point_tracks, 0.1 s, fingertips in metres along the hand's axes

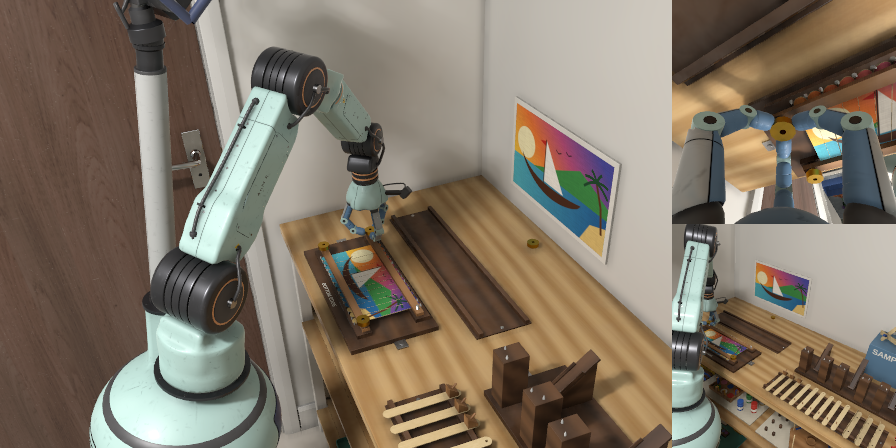R 80 25 1570, 10 84 54, -62 47 -62, 21, tips 0 -20 132, 16 9 132, -15 8 132. Base. Camera 1691, -10 -84 -54
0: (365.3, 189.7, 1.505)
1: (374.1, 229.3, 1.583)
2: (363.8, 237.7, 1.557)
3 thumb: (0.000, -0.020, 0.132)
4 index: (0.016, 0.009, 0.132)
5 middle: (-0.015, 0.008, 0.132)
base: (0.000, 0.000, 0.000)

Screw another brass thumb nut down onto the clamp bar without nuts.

0: (365.5, 191.6, 1.508)
1: (372.5, 232.5, 1.581)
2: (365.8, 238.0, 1.564)
3 thumb: (0.000, -0.017, 0.131)
4 index: (0.012, 0.006, 0.130)
5 middle: (-0.012, 0.006, 0.130)
